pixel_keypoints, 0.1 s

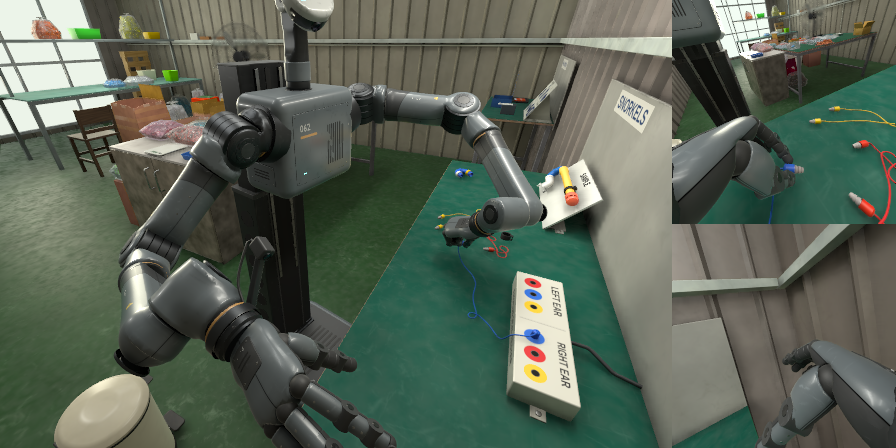R 23 180 317, 86 46 24, 16 20 -97, 96, tips 17 -13 122, 29 106 123, 6 107 125, -18 107 121. L 363 52 898, 33 60 73, 78 27 -57, 0, tips 16 -35 124, 25 -59 125, 6 -44 67, -13 -41 60. Base. Camera 559, 0 -86 -51

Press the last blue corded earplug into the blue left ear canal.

R414699500 L632483476631527481623524479t501495499i500504499m500500500r500500500 B500500500
